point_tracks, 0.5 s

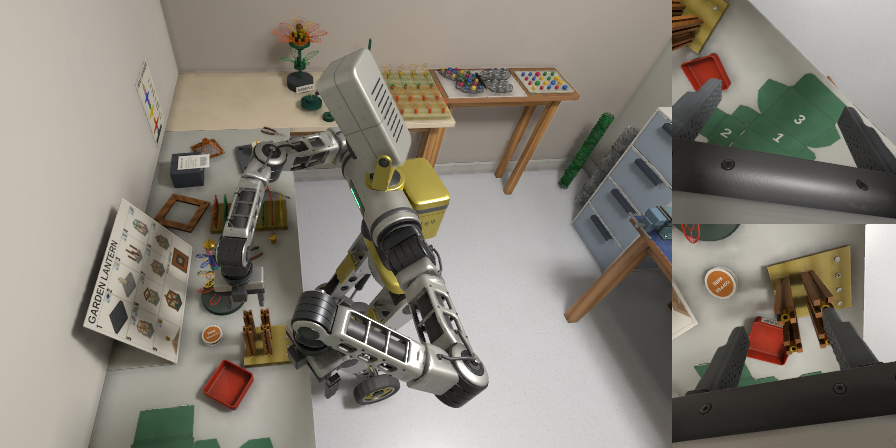R -228 197 1022, -4 65 76, 99 -6 11, 70. L -46 278 795, -6 65 76, 59 63 -50, 110. Base. Camera 1925, 5 -65 -76
0: (237.7, 274.8, 0.932)
1: (226.0, 302.8, 1.018)
2: (262.2, 299.9, 1.027)
10: (312.3, 338.3, 0.704)
11: (330.8, 393.2, 0.762)
12: (293.4, 339.3, 0.827)
base: (0.000, 0.000, 0.000)

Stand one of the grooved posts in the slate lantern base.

0: (237.7, 279.6, 0.940)
1: (225.9, 307.1, 1.026)
2: (261.9, 304.2, 1.036)
10: (312.3, 338.0, 0.704)
11: (330.8, 392.9, 0.762)
12: (293.4, 339.0, 0.827)
